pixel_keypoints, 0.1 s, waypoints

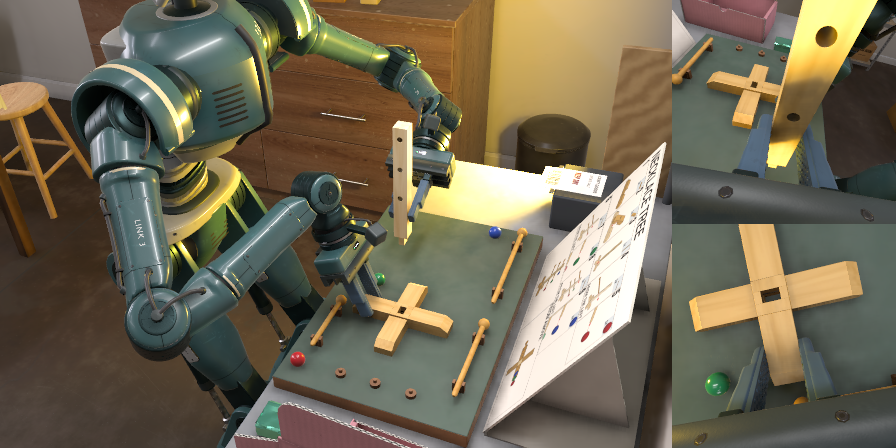R 54 125 1202, 40 83 38, -42 54 -73, 29. L 114 -21 1261, -35 84 -41, -91 -20 37, 23. Base. Camera 853, -6 -81 -58

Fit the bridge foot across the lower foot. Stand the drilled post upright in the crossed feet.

R504526501535611493530622511 L587395500560478497571482504 B500500500
